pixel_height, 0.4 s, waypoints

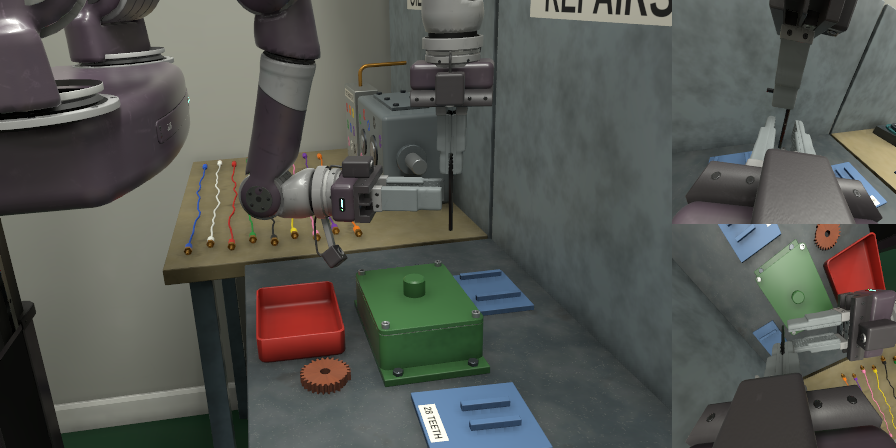R 132 207 768, 0 100 0, -97 0 24, 4. L 110 247 768, 97 0 -25, -25 1 -97, 26. Base. Camera 428, -2 34 94, 100 6 0

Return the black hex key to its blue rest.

R451161222500500500496 L447194182499500500500 B500500500
